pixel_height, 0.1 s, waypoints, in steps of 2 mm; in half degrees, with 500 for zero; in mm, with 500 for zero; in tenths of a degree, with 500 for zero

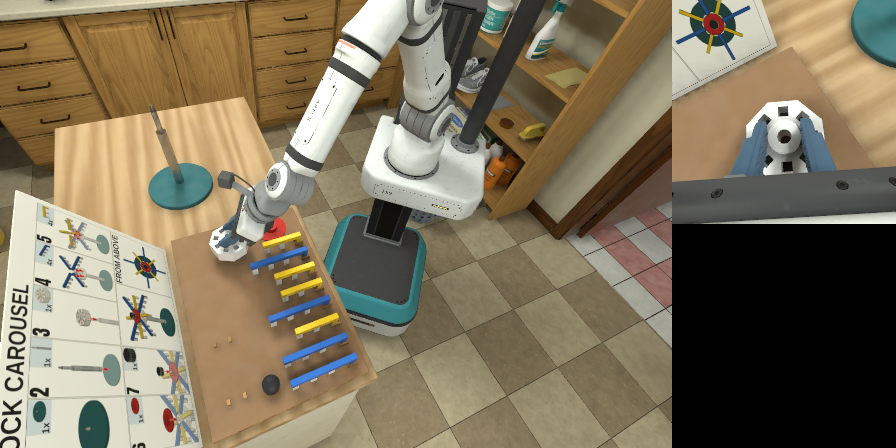R -181 645 444, -62 78 1, 3 0 100, 31. Base. Camera 1605, 7 80 60, 100 -9 0

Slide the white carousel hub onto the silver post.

R224225494500499500469 B500500500
